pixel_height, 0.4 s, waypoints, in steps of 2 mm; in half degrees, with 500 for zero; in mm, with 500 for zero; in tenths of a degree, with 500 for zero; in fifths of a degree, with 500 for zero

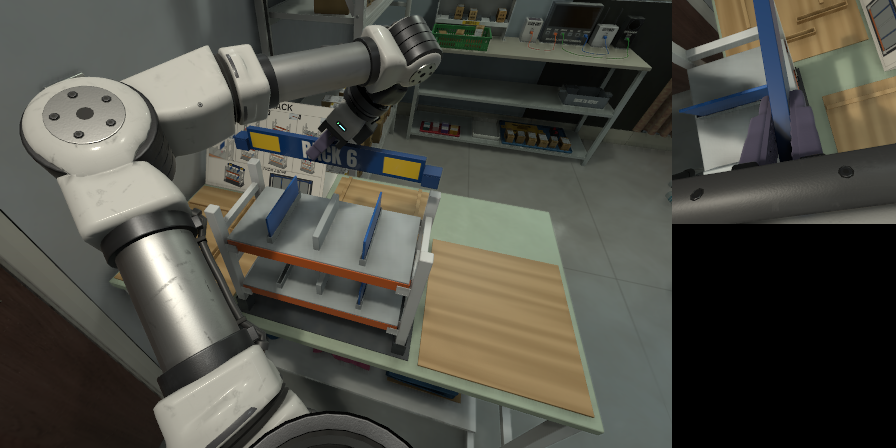R -36 305 499, -60 78 21, 36 2 93, 11. Base. Head -2 45. Camera 1472, 0 70 71, 100 0 0

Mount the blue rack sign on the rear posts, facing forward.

R325158573501493501489 B500500500 E500501
